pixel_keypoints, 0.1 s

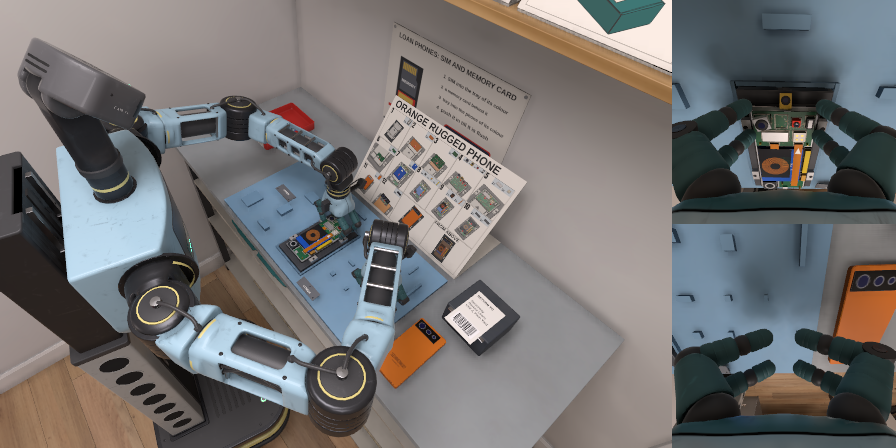R 96 166 928, -1 63 78, 62 62 -49, 18, tips 19 -17 109, 19 17 109, -19 17 109, -19 -17 109. L 4 3 1110, -1 63 78, 62 61 -48, 61, tips 19 39 121, 19 -39 121, -19 -39 121, -19 39 121. Base. Camera 900, 1 -63 -78

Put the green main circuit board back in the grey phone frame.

R546564500t500500500i500500500m500499500r500500500 L501454497511514495490484499t500500499i500500500m500501500r500498499 B500500500
